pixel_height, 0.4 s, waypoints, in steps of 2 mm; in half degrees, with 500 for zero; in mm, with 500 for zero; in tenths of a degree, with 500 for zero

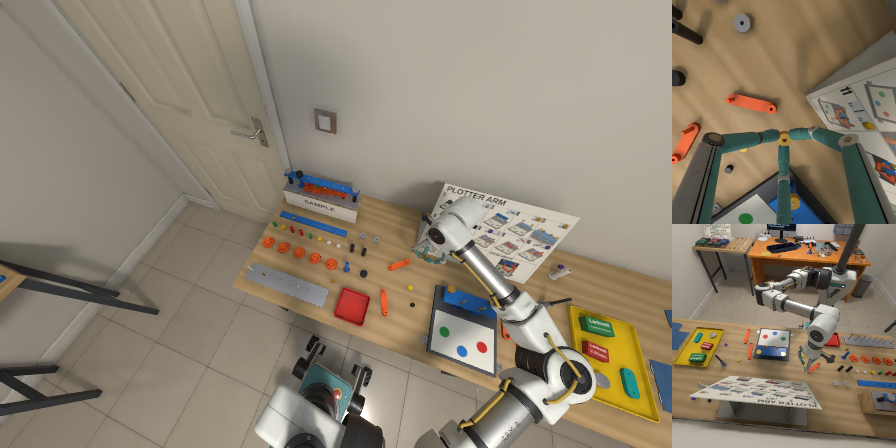R 322 780 307, 0 100 1, 100 0 4, 12, tips 0 -12 198, 11 7 199, -10 6 199. Base. Camera 1678, 0 87 49, 100 0 0

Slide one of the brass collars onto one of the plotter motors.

R469287457499498500489t500511497i484490494m517493494 B500500500
